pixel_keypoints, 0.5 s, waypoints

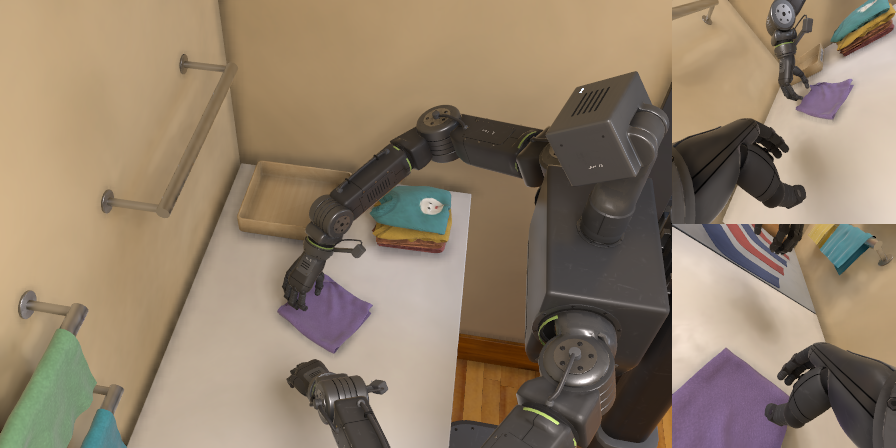R -55 159 1520, 5 63 78, -65 61 -45, 33, tips 13 17 104, 17 61 106, 4 62 105, -10 62 102, -23 64 92. L -34 305 1296, -4 61 79, 48 71 -52, 45, tips 13 -10 104, 17 -67 105, 3 -68 105, -11 -68 102, -23 -70 92. Base. Camera 2121, 0 -67 -75

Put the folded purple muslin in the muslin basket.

R468600513479634512465656514t500501500i500499500m500499500r500500500l500500500 L482704500t500501500i500500500r500500500l500500500
